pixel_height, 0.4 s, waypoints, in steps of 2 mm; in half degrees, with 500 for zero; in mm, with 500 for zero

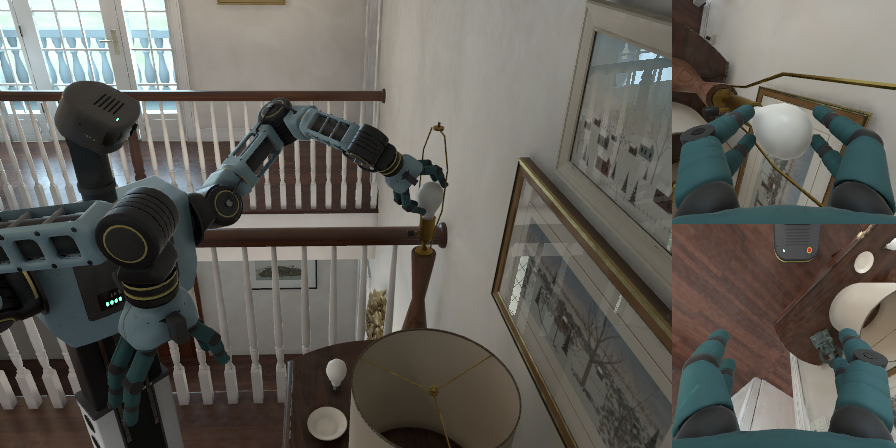R -203 498 459, 0 100 0, 68 0 73, 112, tips 19 -66 131, 19 66 131, -19 66 131, -19 -66 131. L 220 540 1056, 68 66 32, 60 -75 28, 60, tips 19 38 131, 19 -38 131, -19 -40 131, -19 38 131. Camera 1973, 1 51 86, 100 -1 0

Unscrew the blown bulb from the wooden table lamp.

R170376737500500500500 L427192717500591500501t500500500i500499500m500502500r500501500
